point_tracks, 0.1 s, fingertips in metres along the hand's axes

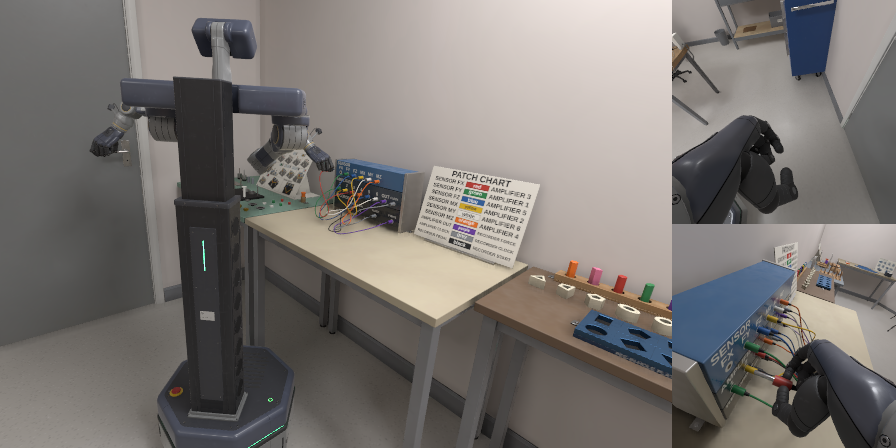R -40 -247 1710, 26 82 51, 67 23 -71, 1, tips 18 35 105, 19 58 107, 6 45 63, -10 43 56, -22 42 50. L -994 -294 1536, -31 73 61, 54 -39 75, 11, tips 17 -28 107, 17 -66 107, 6 -43 74, -10 -41 66, -22 -39 59. Base. Camera 496, 6 -95 -30
0: (319.4, 148.5, 1.648)
1: (325.1, 171.3, 1.717)
2: (328.0, 171.9, 1.702)
3 thumb: (0.018, 0.035, 0.105)
4 index: (0.019, 0.058, 0.107)
5 middle: (0.006, 0.045, 0.063)
6 ring: (-0.010, 0.043, 0.056)
7 little: (-0.022, 0.042, 0.050)
10: (102.4, 130.2, 1.463)
11: (108.3, 154.1, 1.547)
12: (100.9, 155.8, 1.524)
13 thumb: (0.017, -0.028, 0.107)
14 index: (0.017, -0.066, 0.107)
15 middle: (0.006, -0.043, 0.074)
16 ring: (-0.010, -0.041, 0.066)
17 little: (-0.022, -0.039, 0.059)
base: (0.000, 0.000, 0.000)

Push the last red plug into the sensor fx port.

0: (323.8, 151.5, 1.669)
1: (329.4, 173.9, 1.738)
2: (332.1, 174.4, 1.724)
3 thumb: (0.020, 0.047, 0.099)
4 index: (0.021, 0.048, 0.102)
5 middle: (0.006, 0.044, 0.062)
7 little: (-0.021, 0.042, 0.050)
10: (102.4, 130.1, 1.463)
11: (108.4, 153.9, 1.547)
12: (100.9, 155.7, 1.524)
15 middle: (0.006, -0.044, 0.075)
16 ring: (-0.010, -0.041, 0.065)
